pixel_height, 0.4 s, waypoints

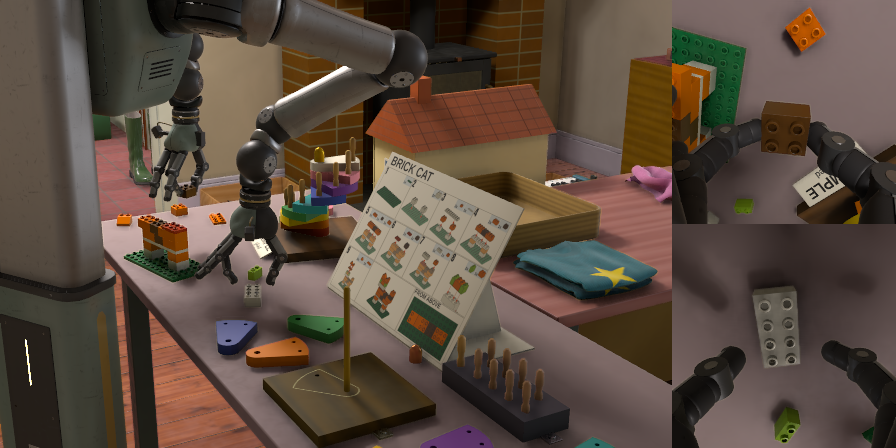R -168 710 1772, -7 100 -1, -100 -7 -5, 54, tips 0 -37 145, 23 100 132, 0 34 147, -23 98 133. L -337 623 2091, -4 100 -6, 60 7 79, 25, tips 0 23 144, 23 -78 145, 0 -20 146, -23 -79 145. Base. Camera 757, 0 32 95, 100 1 0

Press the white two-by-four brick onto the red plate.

R251276046500500500499t500501500i500503497m500500500r500505495 L154191143499514501486t500475489i500501500m500535481r500500500 B500500500
